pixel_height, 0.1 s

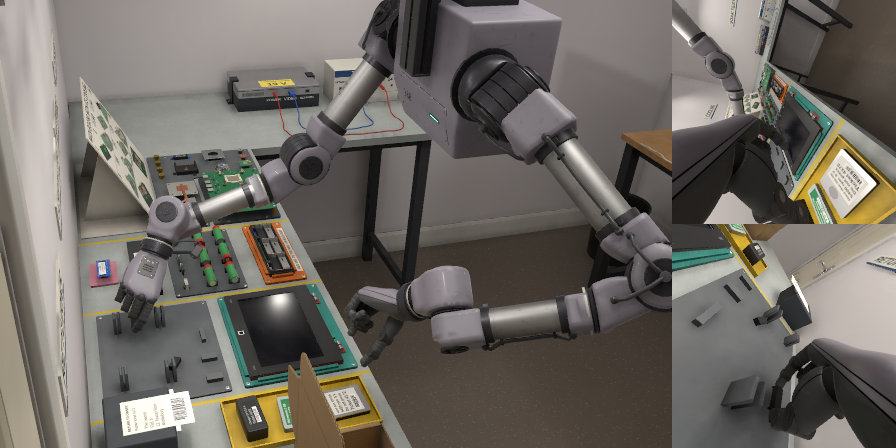R -357 946 1195, -41 91 -12, 9 -9 -99, 14, tips 14 24 124, 22 64 125, 5 44 65, -12 41 58, -27 39 53. L 82 842 1027, -55 82 -18, 32 0 -95, 49, tips 15 -3 125, 24 -90 126, 5 -43 75, -11 -40 67, -27 -38 60. Base. Camera 978, 3 51 86, 100 -5 0

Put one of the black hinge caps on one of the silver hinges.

R135311053500500500486t501505500i500496499m500500501r500500502l500501501 L357342136500500500501t500500500i500500500m500500500r500500500l500500500 B500500500
